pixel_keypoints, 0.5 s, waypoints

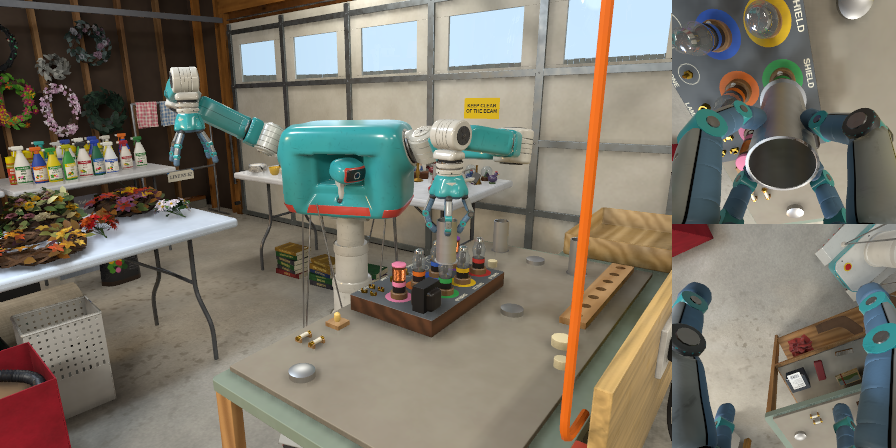R -404 -186 1400, 3 96 27, 93 7 -36, 126, tips 0 -73 123, 72 0 123, 0 72 123, -72 0 123. L 258 10 1146, 3 96 26, 98 3 -19, 40, tips 0 25 122, 27 0 122, 0 -28 122, -27 0 122. Base. Camera 546, -4 -96 -27

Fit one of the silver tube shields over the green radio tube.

R353336500t500500500i500500500m500500500r500500500 L611464514619539515600538512t500484493i477500489m500524490r523500489 B500500500
